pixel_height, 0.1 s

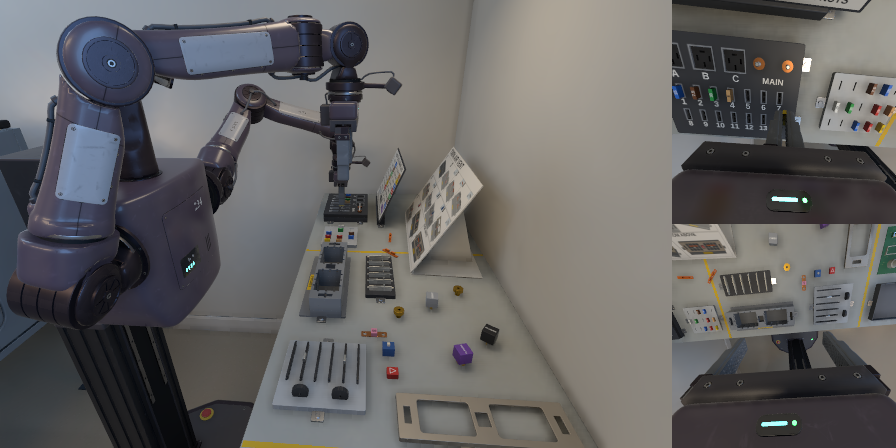R 15 182 653, 0 100 0, -9 0 -100, 110. L 13 461 1164, 0 100 -1, -9 -1 -100, 4. Base. Camera 536, -1 43 90, 100 2 0

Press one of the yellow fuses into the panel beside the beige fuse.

R344164355500500500500 L345196075501500500496 B500500500
